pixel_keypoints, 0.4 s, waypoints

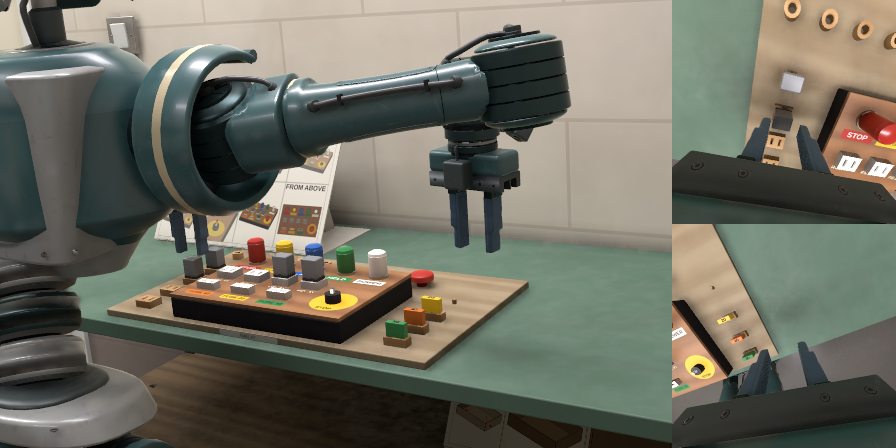R 186 21 1285, 8 96 26, 73 12 -68, 39. L -250 39 1692, 9 96 26, 83 7 -55, 38. Base. Camera 530, -9 -96 -26

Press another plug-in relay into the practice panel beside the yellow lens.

R635389500 L346432502367535502342531502 B500500500
